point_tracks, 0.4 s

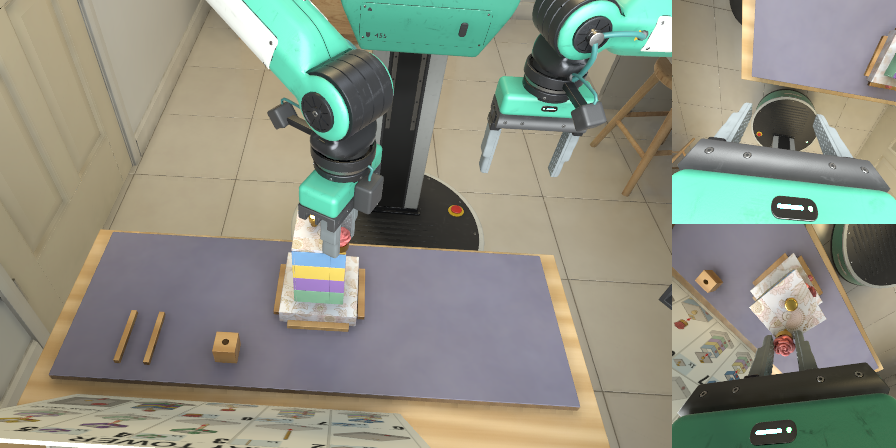R 3 17 668, -3 68 73, 50 -62 60, 28. L 252 -82 725, -3 68 73, -100 -6 2, 84. Base. Camera 1432, 3 -68 -74
0: (341.4, 163.6, 0.581)
1: (328.2, 248.8, 0.654)
2: (346.9, 224.6, 0.683)
10: (547.7, 86.8, 0.637)
11: (481.0, 160.8, 0.726)
12: (557.7, 165.3, 0.724)
base: (0.000, 0.000, 0.000)

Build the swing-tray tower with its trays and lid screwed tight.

0: (340.9, 163.5, 0.581)
1: (323.7, 253.9, 0.648)
2: (350.3, 219.6, 0.689)
10: (547.8, 86.8, 0.637)
11: (481.1, 160.8, 0.726)
12: (557.8, 165.3, 0.724)
